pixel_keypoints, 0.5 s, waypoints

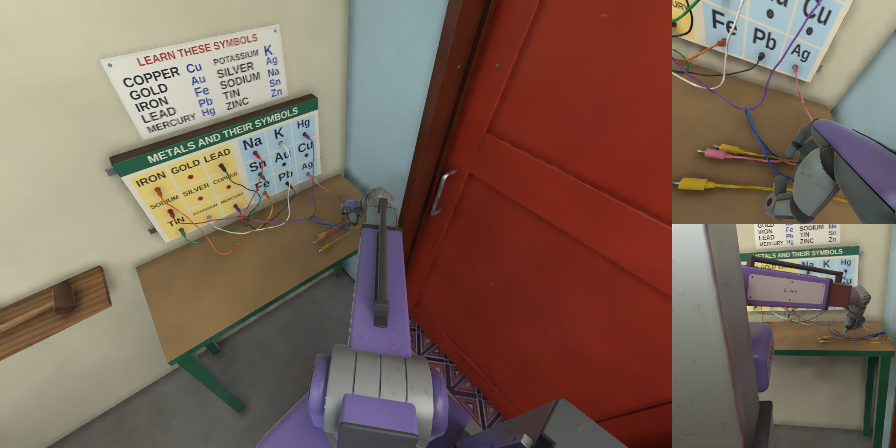R 33 1 1089, -26 73 63, -30 -68 67, 12, tips 17 26 104, 18 70 105, 6 36 87, -9 31 78, -18 32 70. Base. Camera 855, 0 -67 -74

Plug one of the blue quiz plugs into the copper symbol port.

R518459489509502492507496486t500500500i500495499m500500500r500500499l500500501
